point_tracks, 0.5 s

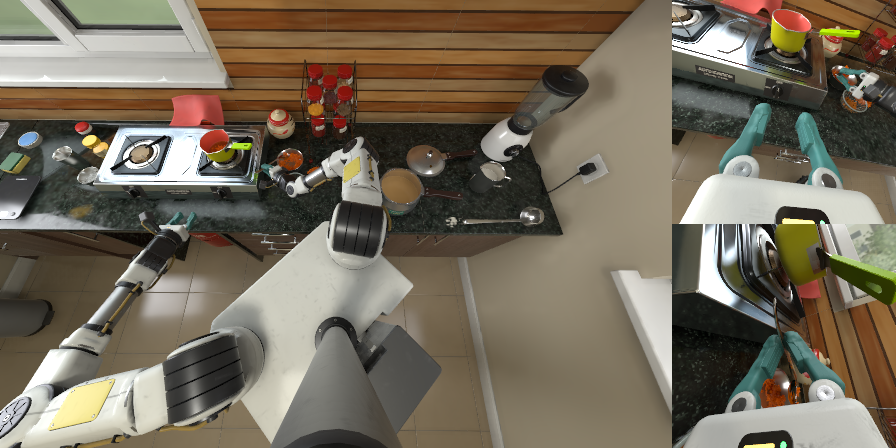R -295 -233 939, -75 -51 42, -4 -60 -80, 1. L -493 -23 735, 0 -67 74, 100 1 0, 29. Camera 912, 0 -36 -93
0: (283.5, 179.7, 0.889)
1: (265.4, 169.3, 0.948)
2: (263.9, 165.3, 0.930)
10: (163.9, 242.8, 0.646)
11: (192.3, 216.0, 0.735)
12: (177.4, 215.9, 0.735)

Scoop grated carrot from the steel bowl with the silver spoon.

0: (287.1, 174.3, 0.884)
1: (265.0, 166.8, 0.931)
2: (264.7, 162.3, 0.919)
